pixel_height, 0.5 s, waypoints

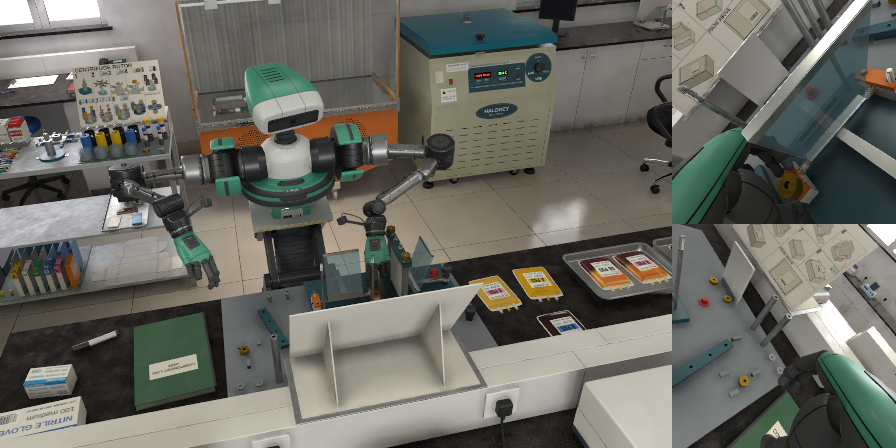R -397 951 1286, 0 100 1, 67 0 -75, 56, tips 15 12 124, 24 84 126, 6 82 125, -10 40 66, -22 39 60. L 69 1098 1446, 5 100 -2, 5 2 100, 34, tips 15 -22 125, 24 -71 125, 7 -71 126, -10 -40 66, -21 -39 59. Base. Camera 1187, -2 52 85, 100 4 0

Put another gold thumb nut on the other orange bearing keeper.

R222304166499573500486t500506500i500490500m500493500r500500500l500500500 L372279088t500500500i500500500m500500500r500500500l500500500 B500500500
